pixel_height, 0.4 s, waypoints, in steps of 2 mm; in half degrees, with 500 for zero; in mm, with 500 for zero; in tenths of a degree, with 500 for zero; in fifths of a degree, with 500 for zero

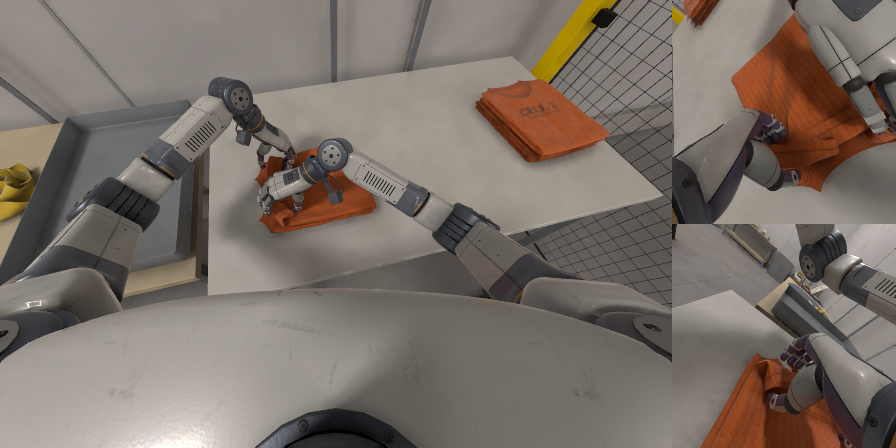R -149 533 315, -29 96 -7, -93 -30 -23, 56, tips 15 12 125, 21 82 126, 4 82 125, -13 83 122, -28 85 109. L -187 531 472, -28 96 -7, -93 -29 -23, 56, tips 15 -11 124, 21 -82 125, 4 -83 125, -12 -83 121, -28 -85 109. Base. Head 0 63. Camera 1393, 0 89 45, 100 0 0

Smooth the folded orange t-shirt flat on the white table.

R239215435501500495499t500500500i500500500r500500500l500500500 L235169436501500495501t500501500i500500501m500500500r499500500l500500500 E500499
